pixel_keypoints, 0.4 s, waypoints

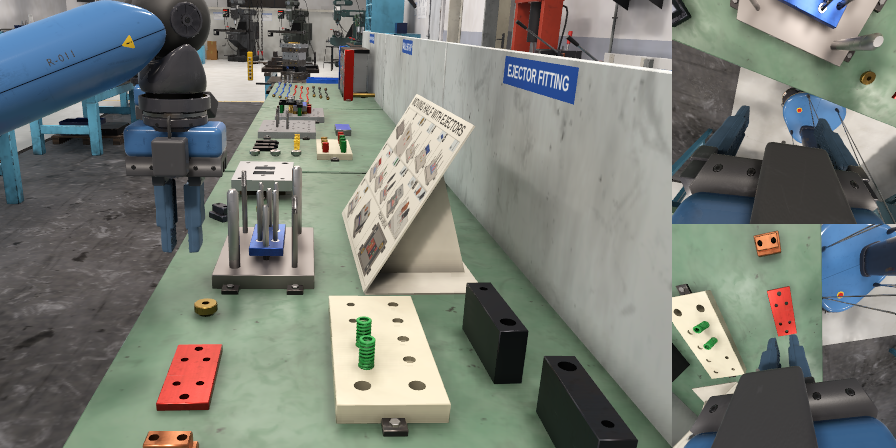R -165 15 663, -3 95 31, -100 -1 -6, 17. L -290 -103 1000, -2 95 31, 23 31 -92, 94. Base. Camera 398, 2 -95 -31

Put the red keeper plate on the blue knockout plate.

R347454539386608539316609535 L318292501321415501323393501 B500500500
